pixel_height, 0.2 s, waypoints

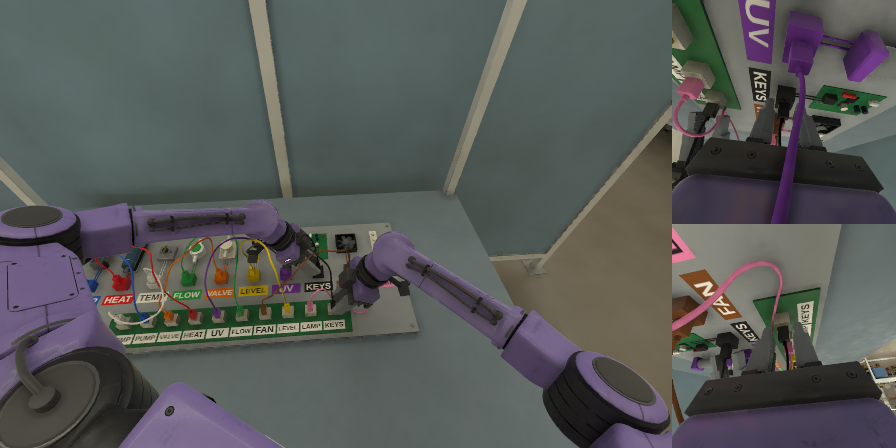R 6 636 342, -50 87 -3, 8 1 -100, 28. L -58 639 449, 50 87 4, -7 0 100, 28. Base. Camera 695, 0 73 68, 100 0 0

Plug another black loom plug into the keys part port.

R346292097500500500500 L312264055500510500500 B500500500
